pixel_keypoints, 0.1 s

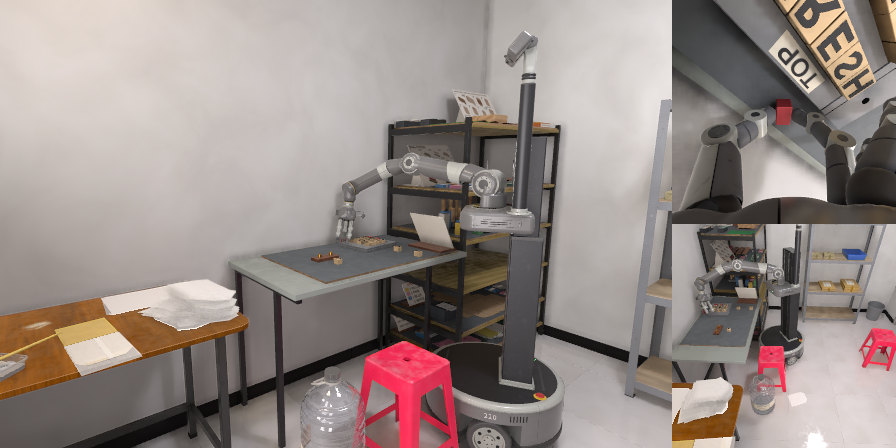R 44 79 2247, -14 99 8, -6 7 -100, 19, tips 0 -23 176, 30 125 157, 0 19 178, -30 125 157. Base. Camera 491, -1 -99 -17

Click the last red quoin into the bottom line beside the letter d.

R510487500507519496507519504t500503499i500493506m500496498r500493506 B500500500
